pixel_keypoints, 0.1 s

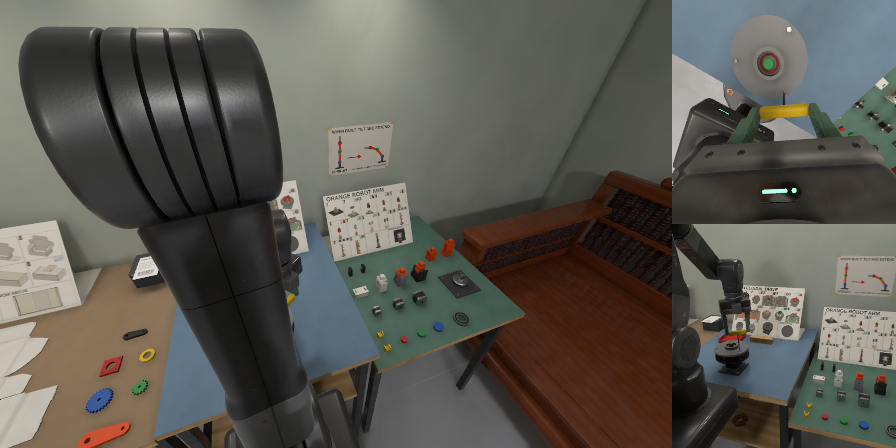R -129 195 647, 0 81 58, 52 -50 70, 71. Base. Camera 740, 0 -81 -58

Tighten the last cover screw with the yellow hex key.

R442564500435631509460599492 B500500500
